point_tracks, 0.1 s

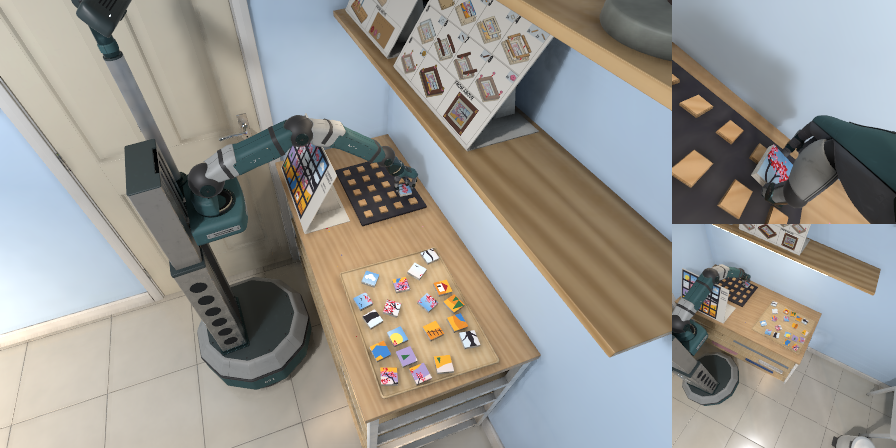R 284 -148 1643, 0 64 76, 97 -20 17, 29, tips 15 16 124, 15 75 125, 6 45 67. Base. Camera 1227, -6 -65 -76
0: (408.0, 165.2, 1.551)
1: (398.4, 188.3, 1.639)
2: (409.4, 186.1, 1.647)
3: (0.015, 0.016, 0.124)
4: (0.015, 0.075, 0.125)
5: (0.006, 0.045, 0.067)
base: (0.000, 0.000, 0.000)

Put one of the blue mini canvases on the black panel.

0: (409.3, 162.4, 1.576)
1: (402.0, 185.5, 1.663)
2: (409.2, 183.7, 1.670)
3: (0.014, 0.022, 0.124)
4: (0.015, 0.071, 0.125)
5: (0.006, 0.045, 0.066)
